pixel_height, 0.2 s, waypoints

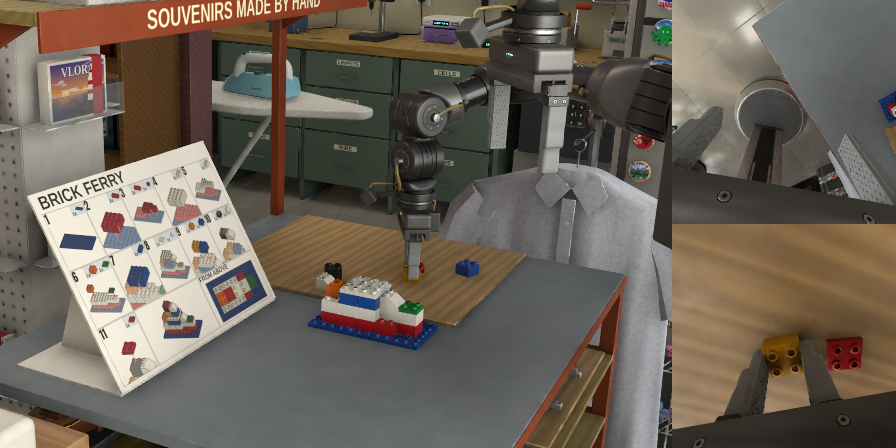R 158 609 1691, 0 100 0, -4 0 100, 30. L 216 241 1077, 0 100 0, -31 0 95, 110. Base. Camera 639, 1 30 95, 100 -3 0

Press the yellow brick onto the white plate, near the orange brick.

R410258051500501500487 B500500500
